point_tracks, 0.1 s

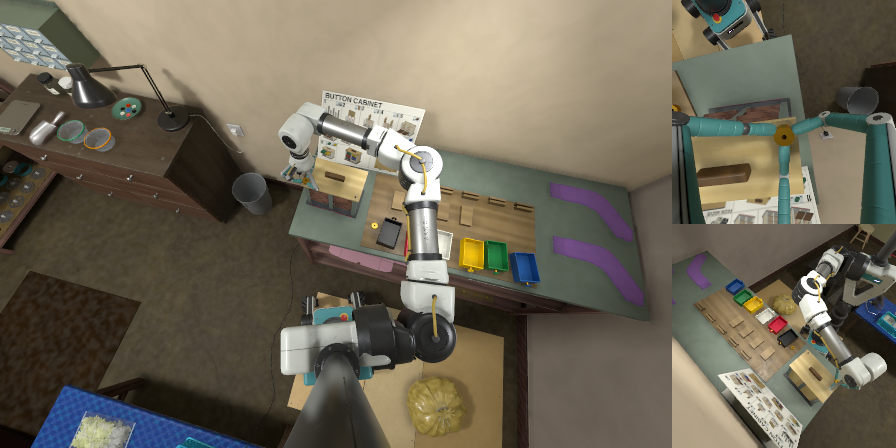R -115 -156 985, 0 35 94, -56 -78 29, 22, tips 0 -17 167, 16 8 167, -14 8 167. Base. Camera 1029, 0 -35 -94
0: (302.1, 166.2, 0.872)
1: (308.7, 187.3, 0.979)
2: (303.1, 179.6, 0.991)
3: (0.000, -0.017, 0.167)
4: (0.016, 0.008, 0.167)
5: (-0.014, 0.008, 0.167)
base: (0.000, 0.000, 0.000)

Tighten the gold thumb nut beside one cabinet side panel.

0: (302.1, 166.1, 0.872)
1: (305.9, 186.3, 0.979)
2: (305.8, 180.4, 0.989)
3: (0.000, -0.010, 0.163)
4: (0.007, 0.004, 0.163)
5: (-0.007, 0.004, 0.163)
